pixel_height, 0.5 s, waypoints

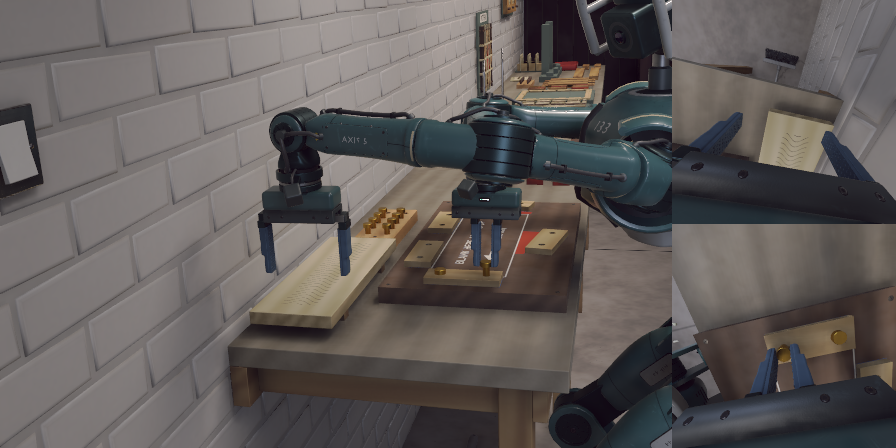R 227 451 1352, -4 100 -7, -95 -2 31, 19. L -70 397 1211, 1 100 1, -95 0 30, 110. Base. Camera 523, -2 27 96, 100 6 0

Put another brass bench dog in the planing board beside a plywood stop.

R485265058500500500491 B500500500
